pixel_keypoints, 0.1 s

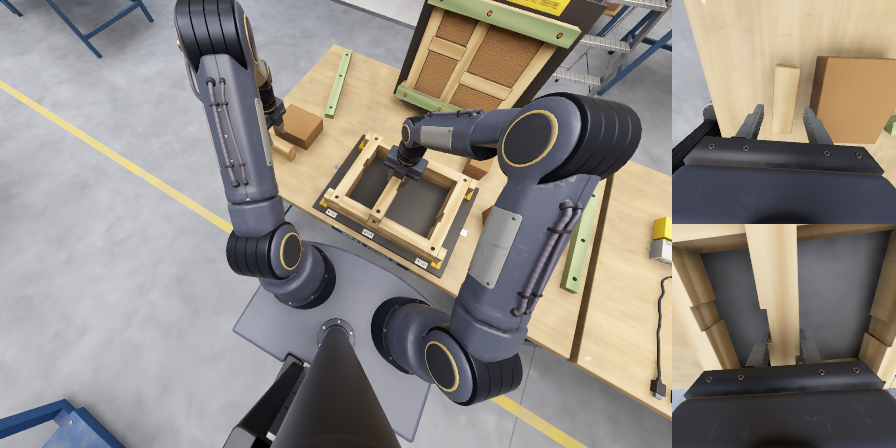R 200 -141 751, 0 35 94, 85 49 -19, 38. L -216 -319 829, 0 36 93, 56 -78 30, 57. Base. Head 28 69. Camera 754, 0 -36 -93

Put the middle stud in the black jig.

R568405511553432509565442512 L430326500 B500500500
